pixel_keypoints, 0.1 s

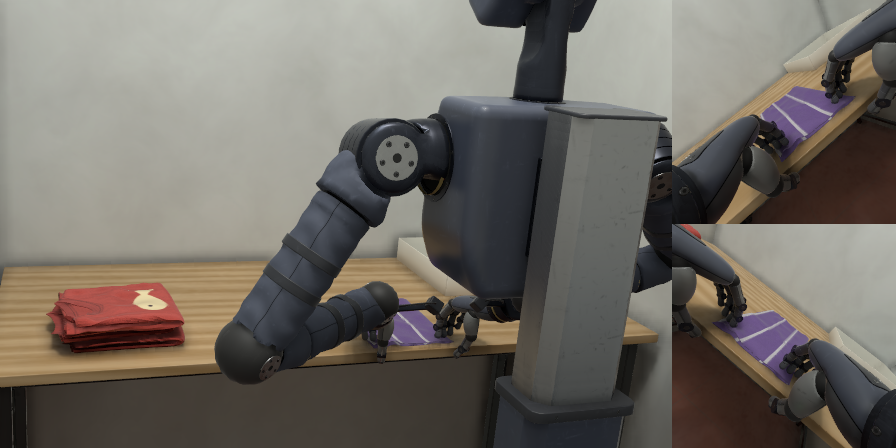R 226 235 1607, -33 84 44, -48 -55 69, 44, tips 15 17 124, 21 76 125, 4 77 125, -12 77 122, -28 79 109. L 85 236 1561, 2 83 56, 3 56 -83, 45, tips 15 -17 124, 21 -76 125, 4 -78 126, -12 -77 121, -28 -78 109. Base. Camera 610, 7 -97 -24

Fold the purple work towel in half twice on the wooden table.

R637605500619688504606665496t500512500i500489501m500487500r500488500l500488500 L544611499544696503541669496t500488500i500511500m500502499r500512500l500512500 B500500500
